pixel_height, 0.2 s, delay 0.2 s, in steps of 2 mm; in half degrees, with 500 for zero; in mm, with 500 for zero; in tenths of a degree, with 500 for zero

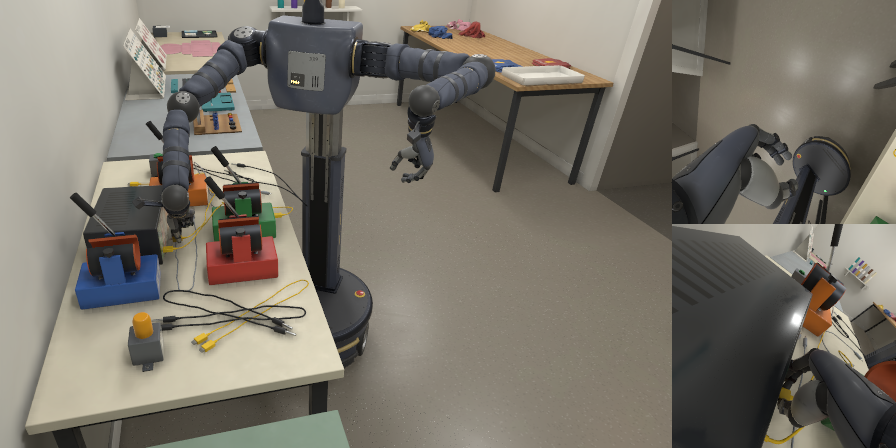R -465 869 1321, -7 100 -1, -19 0 98, 11, tips 7 36 123, 25 60 125, 8 63 126, -10 43 56, -22 42 51. L 194 579 1230, -55 74 39, -79 -62 7, 27, tips 15 -26 124, 24 -68 126, 6 -68 125, -10 -40 66, -22 -39 60. Base. Camera 1711, 2 52 85, 100 -4 0

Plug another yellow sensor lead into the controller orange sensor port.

R177236421500500500490t512529487i497484494m498484493r500500500l501500501 L399171566500500500501t500500500i500499500m500499501r500500500l500500500 B500500500
